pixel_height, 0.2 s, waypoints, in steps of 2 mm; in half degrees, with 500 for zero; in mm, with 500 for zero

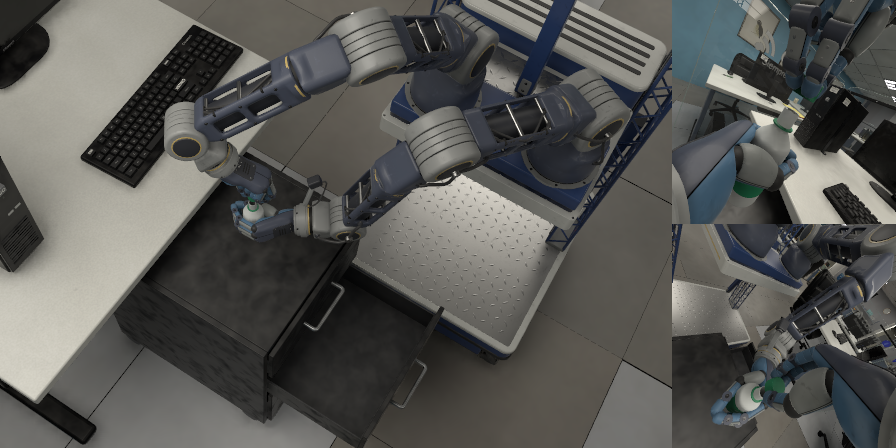R -50 1283 740, 0 100 1, 99 0 -15, 14, tips 13 25 104, 21 51 106, 5 52 105, -9 37 47. L -84 1374 761, -80 15 58, 59 1 81, 0, tips 13 -36 101, 16 -44 102, 3 -38 101, -10 -39 99. Camera 2233, 7 88 47, 100 -8 0

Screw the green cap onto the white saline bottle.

R253194472500499500486t502514496i499493498m500495498r500499501 L236206430500500500500t501484493i500511495m500501499r500502499
